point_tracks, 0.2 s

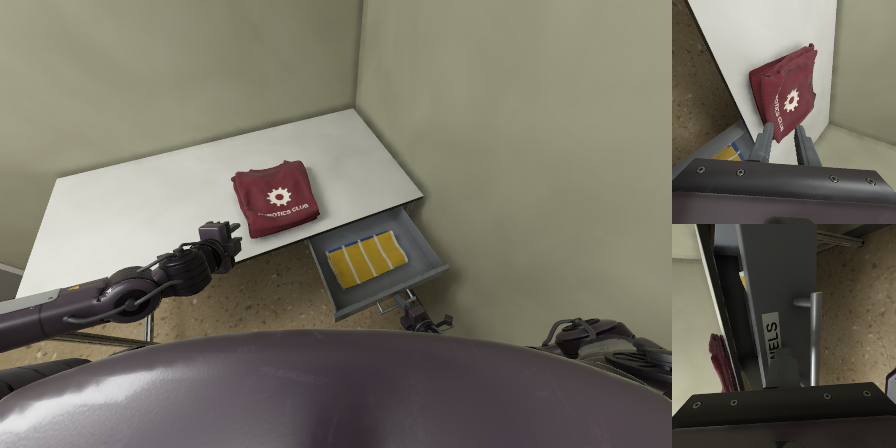R 220 266 797, -35 -40 85, 20 85 48, 0. L -267 24 598, -1 -30 95, 0 -95 -30, 28. Base. Head 0 57. Camera 1566, 0 -54 -84
0: (419.5, 324.0, 0.695)
1: (396.8, 295.7, 0.792)
2: (397.2, 299.6, 0.802)
10: (211.7, 250.9, 0.484)
11: (233.8, 223.6, 0.591)
12: (236.2, 240.4, 0.605)
base: (0.000, 0.000, 0.000)
head: (0.001, 1.001)

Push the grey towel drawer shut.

0: (418.4, 322.4, 0.698)
1: (395.9, 294.4, 0.795)
2: (396.3, 298.3, 0.805)
10: (211.8, 250.7, 0.484)
11: (233.8, 223.5, 0.592)
12: (236.2, 240.3, 0.606)
